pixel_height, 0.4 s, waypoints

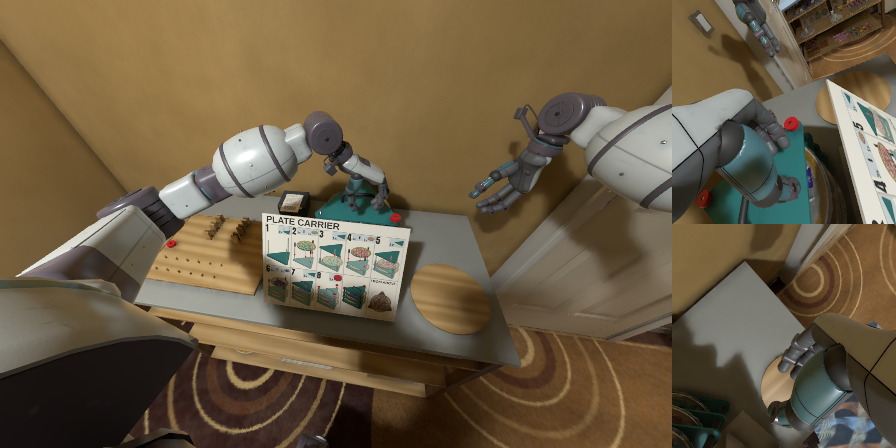R 422 418 507, -71 70 -8, 70 71 4, 44, tips 22 26 153, 30 90 154, 6 90 154. L 89 447 518, 1 100 0, -98 1 -17, 45, tips 22 -25 153, 30 -91 155, 6 -91 154. Base. Head 22 46. Camera 708, 0 72 70, 100 0 0

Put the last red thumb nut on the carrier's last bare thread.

R480199290500500500499t500500500i500500500m500501500 L317202259499496501499t500500500i500500500m500500500 B500500500
